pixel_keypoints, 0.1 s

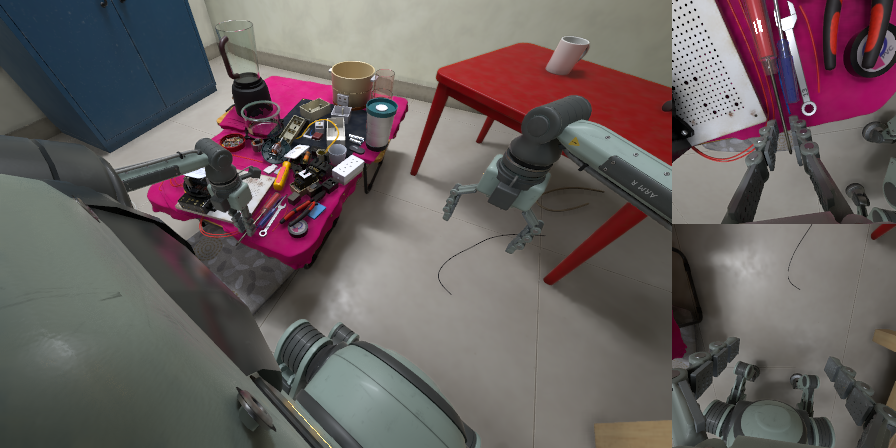R 285 17 534, 0 62 78, 78 49 -39, 116. L -250 10 731, 0 62 78, 91 33 -26, 18. Camera 606, 0 -62 -78

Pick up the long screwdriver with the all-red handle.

R668447500 L396461505415508504404502504
